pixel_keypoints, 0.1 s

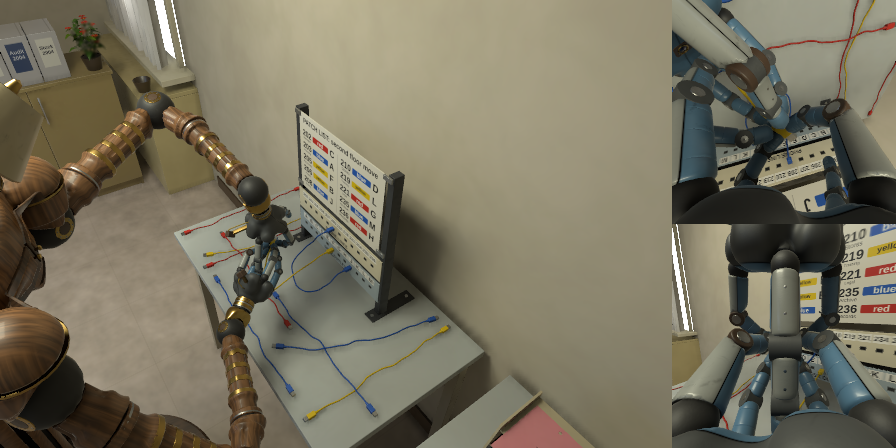R -208 82 1465, 33 -81 48, 73 54 42, 17, tips 0 -19 179, 18 0 179, 0 18 179, -19 0 179. L -197 62 1484, 9 53 84, -94 -24 25, 9, tips 0 15 161, 117 0 177, 0 -14 161, -115 0 177. Base. Camera 2049, 2 -76 -65

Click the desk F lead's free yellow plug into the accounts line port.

R418586500431534503436539498t500505500i494500499m500495500r506500499 L430498500435527499441528501t500493495i500500500m500512492 B500500500
